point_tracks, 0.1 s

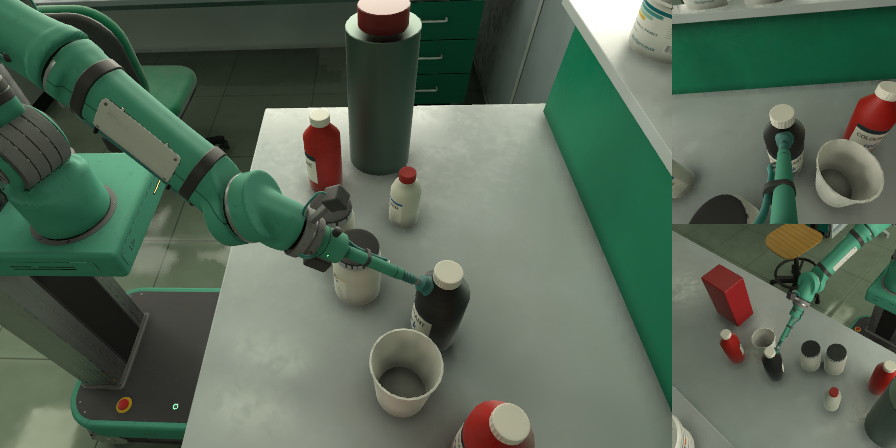R 141 95 668, 83 37 41, 2 72 -69, 0. Camera 746, -5 -64 -77
0: (363.9, 258.1, 0.619)
1: (425.2, 279.2, 0.675)
2: (427.3, 289.8, 0.661)

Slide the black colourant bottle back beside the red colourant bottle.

0: (384.7, 269.9, 0.604)
1: (445.8, 290.7, 0.660)
2: (448.3, 301.8, 0.646)
